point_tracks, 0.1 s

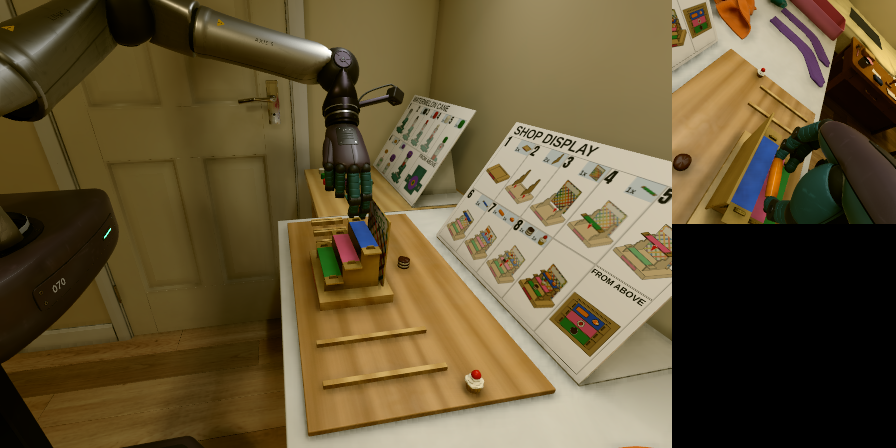R 32 -36 601, -1 87 50, 14 49 -86, 37, tips 15 22 125, 24 77 125, 6 71 125, -10 41 63, -21 39 57. Base. Camera 392, 0 -90 -45
0: (355.7, 136.4, 0.542)
1: (350.2, 196.4, 0.626)
2: (356.2, 210.5, 0.577)
3: (0.015, 0.022, 0.125)
4: (0.024, 0.077, 0.125)
5: (0.006, 0.071, 0.125)
6: (-0.010, 0.041, 0.063)
7: (-0.021, 0.039, 0.057)
base: (0.000, 0.000, 0.000)

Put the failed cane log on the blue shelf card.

0: (356.9, 145.8, 0.552)
1: (353.5, 205.0, 0.630)
2: (355.1, 215.9, 0.594)
3: (0.015, 0.025, 0.124)
4: (0.024, 0.074, 0.125)
7: (-0.022, 0.039, 0.057)
